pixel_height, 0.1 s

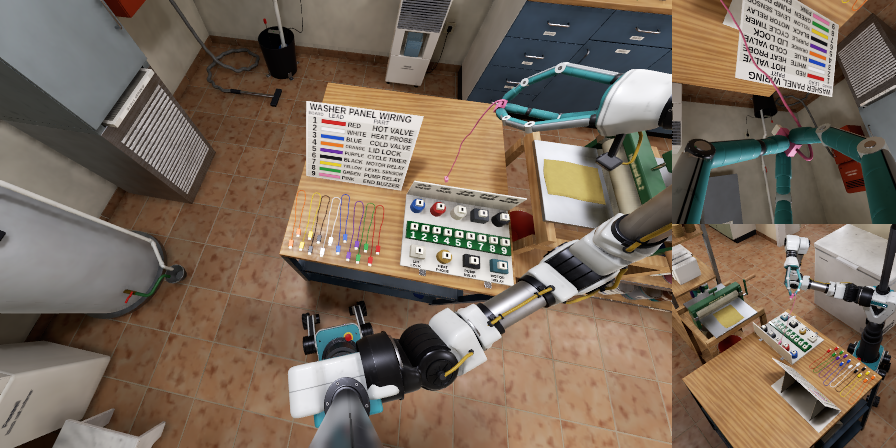R 339 347 382, -45 61 65, -82 -57 -4, 5, tips 0 -1 198, 11 6 200, -12 6 200. Base. Head -11 69. Camera 886, -1 93 36, 100 1 0

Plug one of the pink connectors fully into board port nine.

R479128513490495504503t500502499i473495489m526494489 B500500500
